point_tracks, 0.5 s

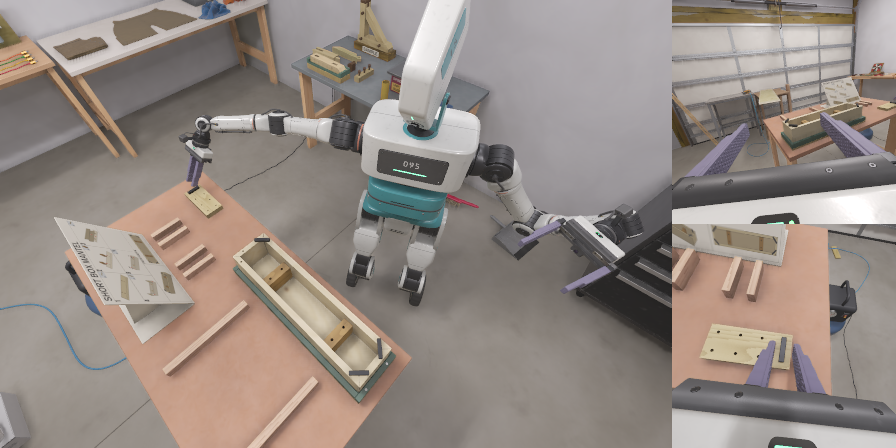R -618 -184 1321, -39 83 41, -72 -55 42, 31. L 510 98 750, -91 38 -16, -40 -74 54, 128. Base. Camera 1015, -2 -59 -81
0: (196.9, 154.7, 1.272)
1: (194.3, 183.2, 1.310)
2: (188.0, 177.4, 1.331)
10: (582.4, 244.0, 0.770)
11: (521.9, 239.7, 0.790)
12: (568.6, 289.0, 0.711)
base: (0.000, 0.000, 0.000)

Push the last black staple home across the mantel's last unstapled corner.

0: (196.8, 156.7, 1.276)
1: (194.2, 185.0, 1.315)
2: (188.0, 179.1, 1.336)
10: (582.4, 243.8, 0.770)
11: (521.9, 239.6, 0.790)
12: (568.6, 288.9, 0.711)
base: (0.000, 0.000, 0.001)
